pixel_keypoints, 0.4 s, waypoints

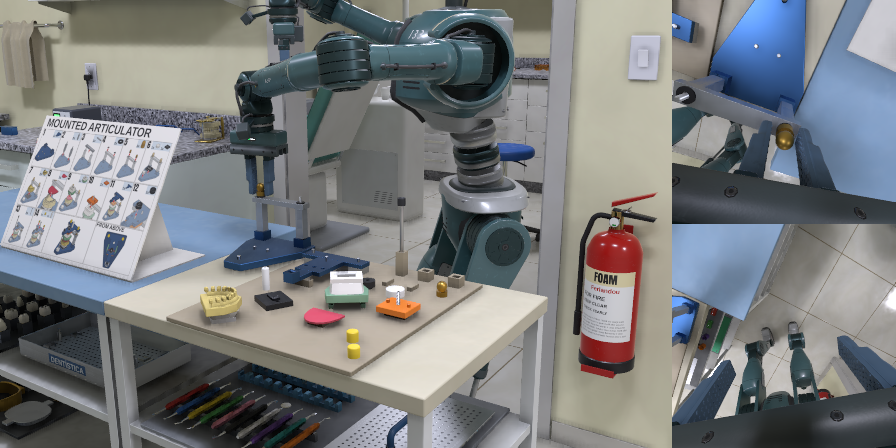R -119 -346 1799, 2 96 26, -8 -26 96, 110. L -154 -73 1584, 3 96 27, -89 -10 44, 27. Base. Camera 1332, -2 -96 -26

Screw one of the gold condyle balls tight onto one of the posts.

R447199500 L422360500413446494435445507
